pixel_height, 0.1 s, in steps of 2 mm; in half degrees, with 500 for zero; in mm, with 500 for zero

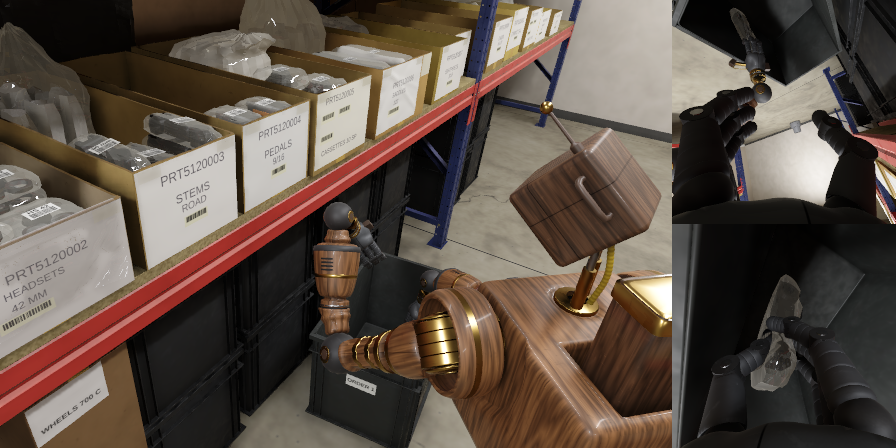R 367 1226 1311, -9 100 -3, -99 -9 -9, 0, tips 0 -12 141, 23 -9 142, 0 5 147, -23 1 147. L 155 814 1221, 45 74 50, -43 -32 85, 67, tips 0 43 145, 23 -41 146, 0 -41 146, -23 -41 147. Camera 1598, 4 52 86, 100 -7 0

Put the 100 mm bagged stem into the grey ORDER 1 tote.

R413337176500500500500t500510496i500500501m500489495r500490495 L368254382500500500501t500500500i500500500m500499501r500499500
